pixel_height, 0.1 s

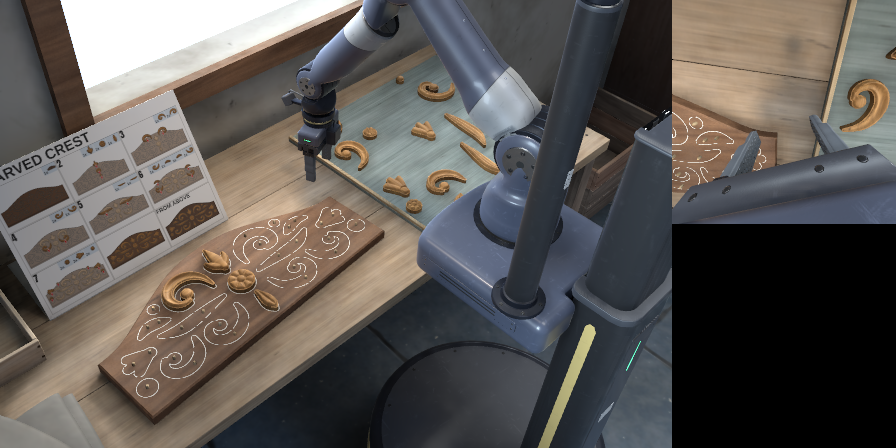R -33 1055 1252, -1 100 -1, 40 1 92, 72. Base. Camera 1136, 0 70 71, 100 0 0

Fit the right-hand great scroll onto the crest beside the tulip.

R336149082501501499500 B500500500
